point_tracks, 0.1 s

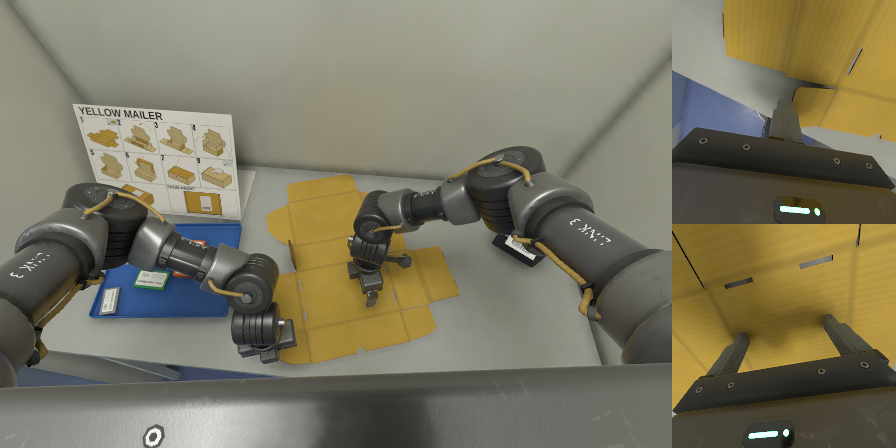R 74 153 860, 1 53 85, 21 83 -52, 104. L -140 280 746, -2 53 85, 98 -17 13, 0. Base. Camera 826, 0 -53 -85
0: (366.8, 261.9, 0.758)
1: (357.7, 260.4, 0.892)
2: (369.7, 304.2, 0.828)
10: (264.6, 334.2, 0.644)
11: (277.7, 346.0, 0.747)
12: (268.8, 347.9, 0.744)
base: (0.000, 0.000, 0.000)

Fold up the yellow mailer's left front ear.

0: (365.9, 264.2, 0.770)
1: (356.7, 262.4, 0.904)
2: (368.5, 305.9, 0.840)
10: (271.8, 329.1, 0.634)
11: (284.9, 341.7, 0.738)
12: (276.0, 343.7, 0.735)
